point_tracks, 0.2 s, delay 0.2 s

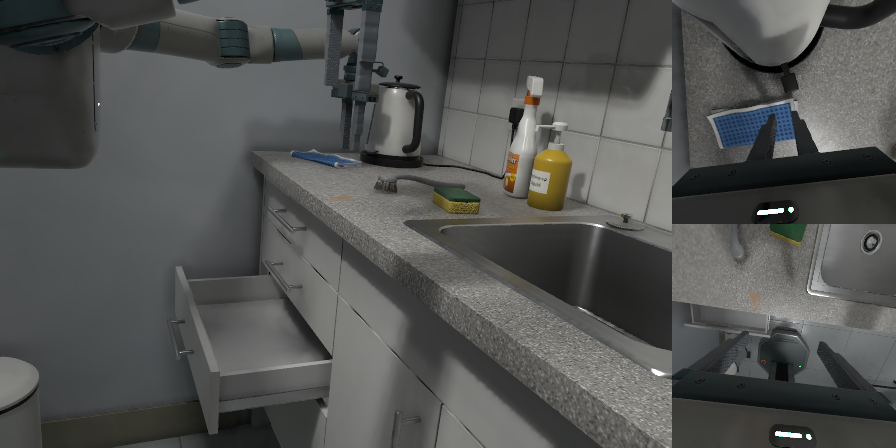R 17 -240 954, -9 96 27, 37 28 -89, 128. L 36 -207 1496, -9 96 27, 67 26 -69, 28. Camera 1168, 9 -96 -27
0: (351.8, 4.2, 0.921)
1: (329.3, 77.8, 1.019)
2: (363.3, 82.8, 0.888)
10: (353.1, 98.0, 1.464)
11: (355.0, 145.8, 1.480)
12: (342.4, 142.8, 1.513)

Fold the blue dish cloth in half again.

0: (351.9, 4.3, 0.922)
1: (329.3, 77.8, 1.019)
2: (363.3, 83.0, 0.888)
10: (352.3, 113.5, 1.473)
11: (355.0, 160.9, 1.489)
12: (341.6, 157.8, 1.520)
